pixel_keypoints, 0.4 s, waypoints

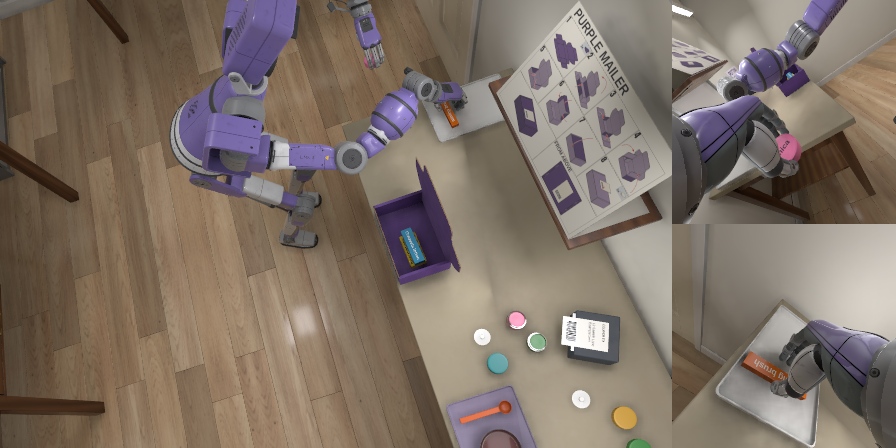R 360 -385 1757, 16 34 93, 93 -36 -2, 35, tips 15 22 125, 21 72 125, 4 72 125, -12 72 122. L 109 -524 1734, 22 51 83, -27 -79 56, 43, tips 15 -17 125, 21 -74 125, 4 -76 125, -13 -69 122. Base. Camera 1599, -15 -34 -93

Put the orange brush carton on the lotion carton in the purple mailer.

R611295512 L526209500531247498535261502t500489498i500507499m500504499r500500500 B500500500
